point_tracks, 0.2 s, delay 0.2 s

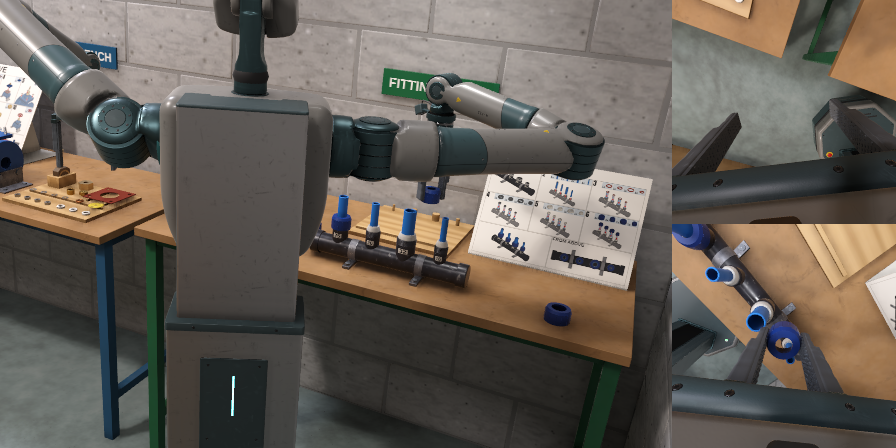R 234 -73 1675, -7 93 36, 94 -5 33, 44. L -661 -160 1806, -8 93 35, 99 5 9, 128. Base. Camera 717, 8 -93 -35
0: (436.1, 145.9, 1.633)
1: (418.1, 193.8, 1.665)
2: (441.5, 192.8, 1.686)
10: (83.7, 118.1, 1.764)
11: (114.5, 164.5, 1.812)
12: (57.2, 161.1, 1.799)
base: (0.000, 0.000, 0.000)

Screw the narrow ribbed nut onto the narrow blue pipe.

0: (391.5, 140.4, 1.652)
1: (379.2, 189.2, 1.675)
2: (393.0, 185.5, 1.713)
10: (83.7, 118.2, 1.764)
11: (114.4, 164.5, 1.812)
12: (57.2, 161.1, 1.800)
